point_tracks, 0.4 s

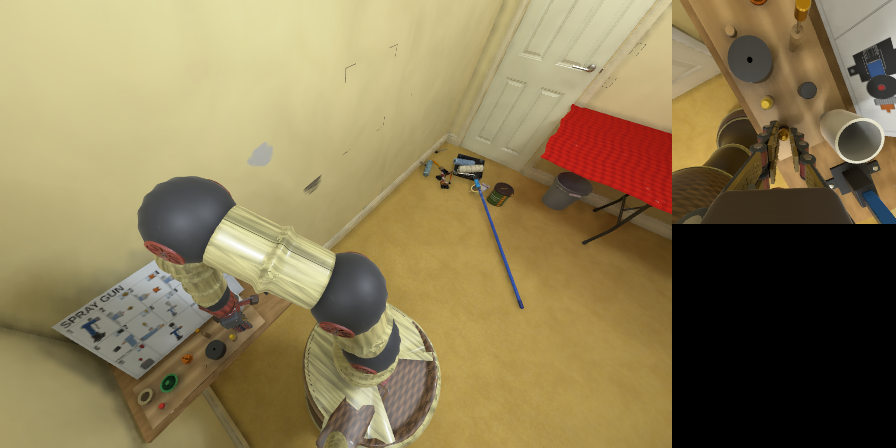R -331 357 865, -1 60 80, -40 -74 54, 16. Base. Camera 956, 0 -60 -80
0: (232.0, 312.3, 0.769)
1: (244.0, 327.1, 0.856)
2: (242.0, 317.5, 0.875)
base: (0.000, 0.000, 0.000)

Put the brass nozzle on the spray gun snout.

0: (230.8, 311.3, 0.758)
1: (242.9, 325.1, 0.847)
2: (241.4, 317.9, 0.862)
